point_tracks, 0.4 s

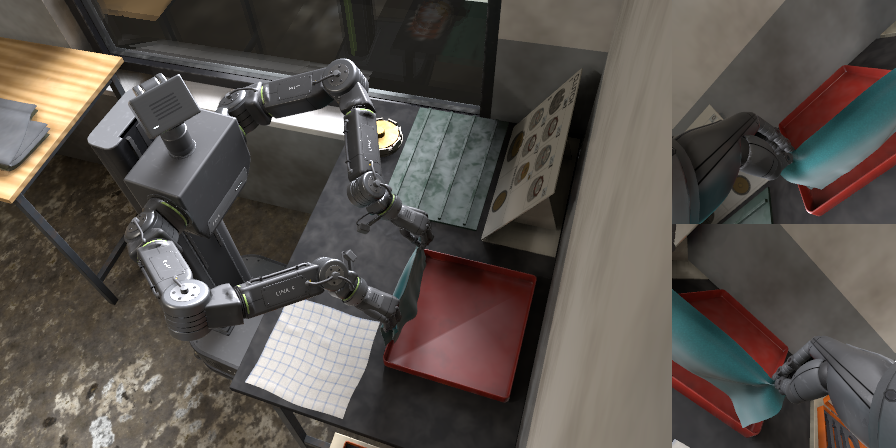R 125 210 1383, 29 59 75, 89 13 -44, 0, tips 13 39 102, 19 44 106, 4 35 101, -11 38 102, -23 40 92. L 201 48 1485, 28 59 76, -89 -13 43, 0, tips 14 -41 101, 19 -48 106, 5 -47 105, -10 -41 103, -23 -42 92. Base. Camera 1422, -14 -56 -81
0: (378.0, 289.2, 1.293)
1: (386.2, 315.5, 1.388)
2: (394.5, 317.2, 1.379)
3: (0.013, 0.039, 0.102)
4: (0.019, 0.044, 0.106)
5: (0.004, 0.035, 0.101)
6: (-0.011, 0.038, 0.102)
7: (-0.023, 0.040, 0.092)
10: (408.3, 213.0, 1.394)
11: (414.0, 242.2, 1.489)
12: (421.8, 243.4, 1.481)
13: (0.014, -0.041, 0.101)
14: (0.019, -0.048, 0.106)
15: (0.005, -0.047, 0.105)
16: (-0.010, -0.041, 0.103)
17: (-0.023, -0.042, 0.092)
base: (0.000, 0.000, 0.000)

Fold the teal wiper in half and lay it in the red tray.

0: (398.6, 306.7, 1.323)
1: (405.8, 331.4, 1.417)
2: (414.0, 333.1, 1.409)
3: (0.019, 0.070, 0.080)
4: (0.015, 0.017, 0.091)
5: (0.004, 0.030, 0.098)
10: (426.4, 230.7, 1.425)
11: (431.5, 258.3, 1.519)
12: (439.3, 259.5, 1.510)
13: (0.019, -0.069, 0.081)
14: (0.015, -0.023, 0.093)
15: (0.004, -0.036, 0.099)
16: (-0.010, -0.041, 0.102)
17: (-0.023, -0.043, 0.092)
